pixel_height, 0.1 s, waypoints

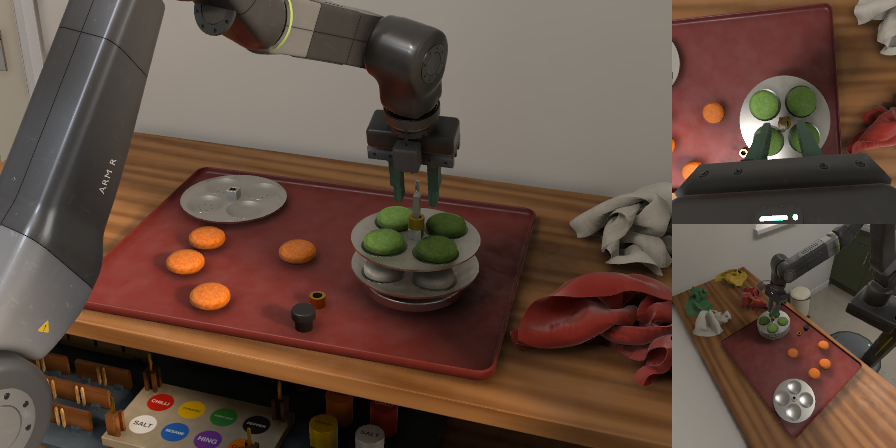R 103 546 1111, 9 95 29, 95 0 -30, 36. Base. Camera 702, 0 47 88, 100 1 0

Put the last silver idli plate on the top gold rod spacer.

R401152207 B500500500
